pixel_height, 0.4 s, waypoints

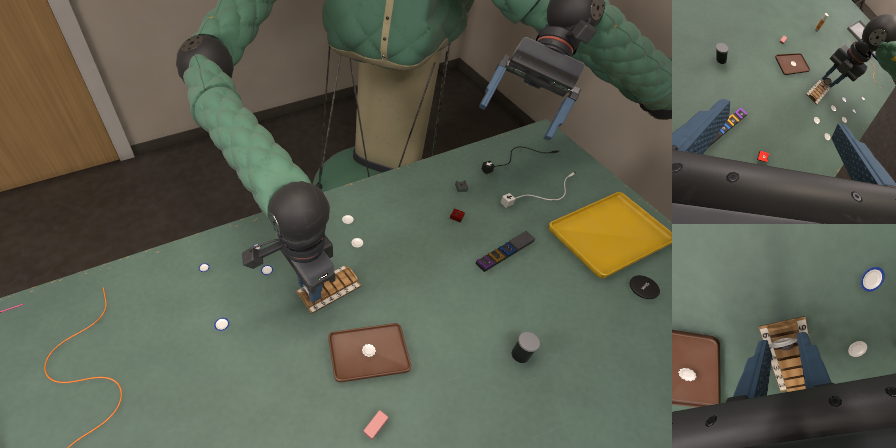R -47 723 470, 3 100 2, -54 0 84, 29. L 312 500 671, -47 57 -67, -88 -22 43, 110. Camera 766, 0 76 65, 100 0 0

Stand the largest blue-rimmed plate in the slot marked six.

R309284046489501516498 L517116266500500500500
